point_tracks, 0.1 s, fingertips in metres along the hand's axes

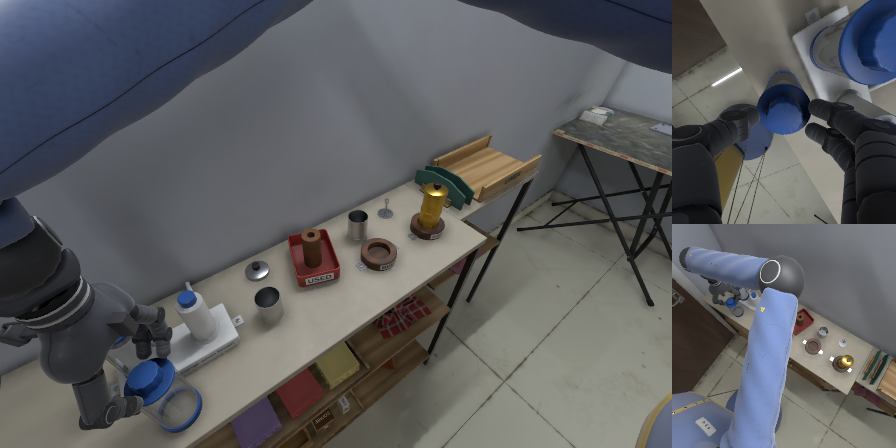R -284 219 440, 2 73 68, -8 -68 73, 54, tips 0 -39 176, 15 37 178, -15 37 178. Base. Camera 620, -1 -74 -68
0: (94.3, 333.3, 0.358)
1: (130.3, 400.9, 0.413)
2: (150.3, 348.1, 0.466)
3 thumb: (0.000, -0.039, 0.176)
4 index: (0.015, 0.037, 0.178)
5 middle: (-0.015, 0.037, 0.178)
base: (0.000, 0.000, 0.000)

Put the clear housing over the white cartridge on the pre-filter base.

0: (93.9, 333.6, 0.358)
1: (130.9, 398.6, 0.415)
2: (149.3, 350.2, 0.464)
3 thumb: (0.000, -0.035, 0.176)
4 index: (0.015, 0.032, 0.178)
5 middle: (-0.015, 0.033, 0.178)
